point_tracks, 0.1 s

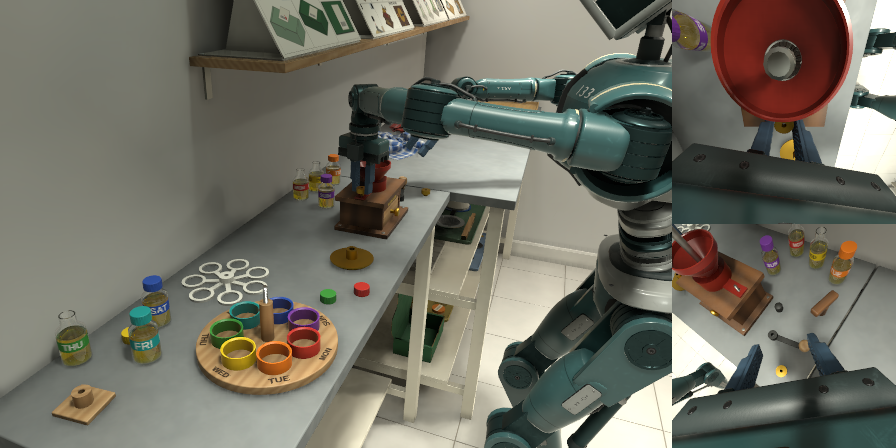R 227 -213 1464, -61 79 9, -38 -39 84, 63. L 62 -88 1232, -2 91 42, 81 26 -53, 26. Base. Camera 547, 1 -91 -42
0: (442.2, 113.0, 1.453)
1: (423.0, 151.3, 1.429)
2: (408.1, 143.5, 1.499)
10: (363.0, 136.6, 1.182)
11: (369.1, 188.2, 1.220)
12: (353.0, 184.0, 1.244)
base: (0.000, 0.000, 0.000)

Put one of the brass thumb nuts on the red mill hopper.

0: (442.1, 113.0, 1.454)
1: (422.9, 151.3, 1.429)
2: (408.0, 143.5, 1.499)
10: (362.5, 136.6, 1.182)
11: (364.8, 188.7, 1.217)
12: (356.5, 183.4, 1.248)
